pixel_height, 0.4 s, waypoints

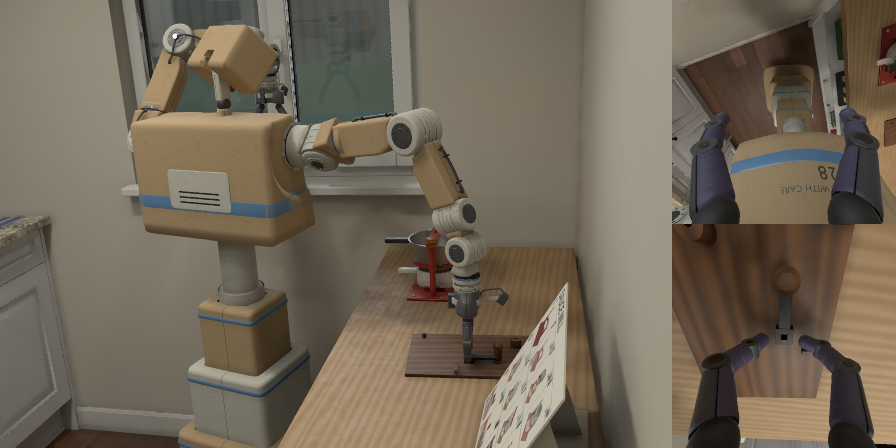R 238 748 1471, 0 100 0, -21 0 -98, 34, tips 0 -26 146, 0 25 146. L -210 361 2140, 0 100 0, 87 0 -48, 126, tips 0 75 146, 0 -74 147. Base. Camera 783, -2 29 96, 100 7 0

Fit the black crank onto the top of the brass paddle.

R467354023500501500499t500501500i500500500 L272136422 B500500500
